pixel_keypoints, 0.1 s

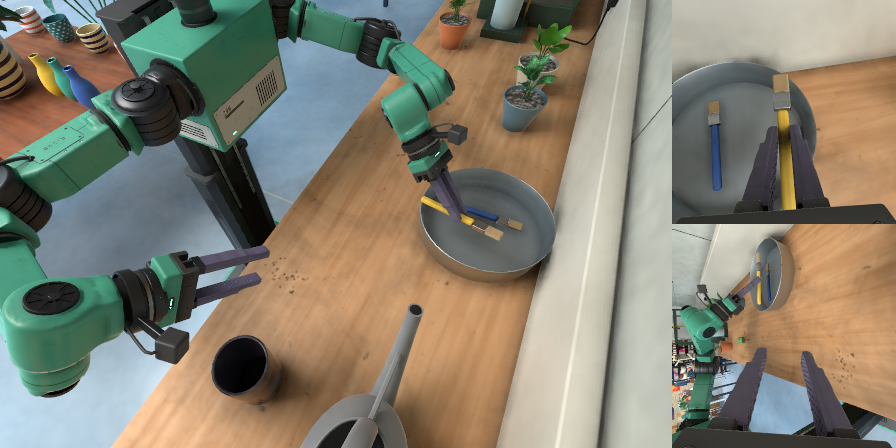R -116 62 491, 67 -14 73, -34 82 46, 40. L 241 -24 673, 53 80 28, -63 59 -50, 13. Camera 1584, -8 -57 -82

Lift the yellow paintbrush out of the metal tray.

R346593525432535520422582519 L572400489593488479599481470
